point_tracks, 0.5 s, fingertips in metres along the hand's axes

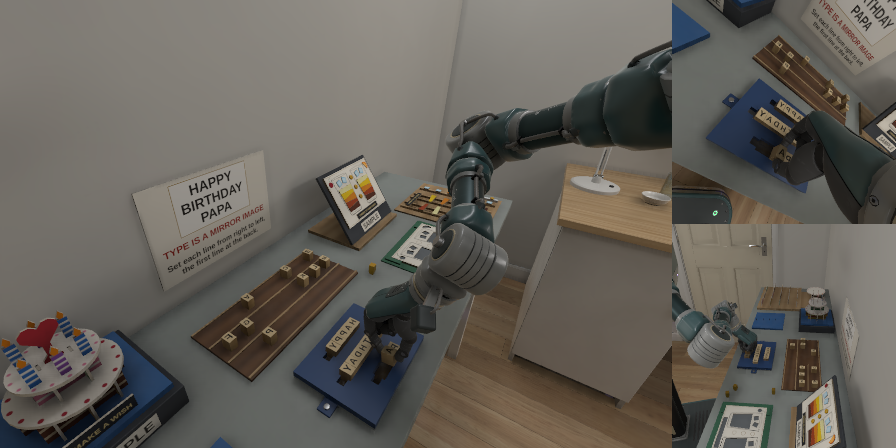R 89 209 535, 10 90 42, -82 -16 54, 8, tips 15 31 124, 15 63 125, 7 45 63, -10 43 56, -22 42 51. Base. Camera 1284, 1 -87 -49
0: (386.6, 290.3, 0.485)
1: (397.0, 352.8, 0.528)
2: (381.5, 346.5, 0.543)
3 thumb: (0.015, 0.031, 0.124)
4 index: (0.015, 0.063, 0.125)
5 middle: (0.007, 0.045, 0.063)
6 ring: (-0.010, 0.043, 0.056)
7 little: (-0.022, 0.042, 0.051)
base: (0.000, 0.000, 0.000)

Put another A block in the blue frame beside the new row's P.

0: (387.1, 292.1, 0.487)
1: (393.2, 352.1, 0.535)
2: (382.2, 347.3, 0.546)
3 thumb: (0.016, 0.042, 0.121)
4 index: (0.017, 0.053, 0.122)
7 little: (-0.021, 0.041, 0.051)
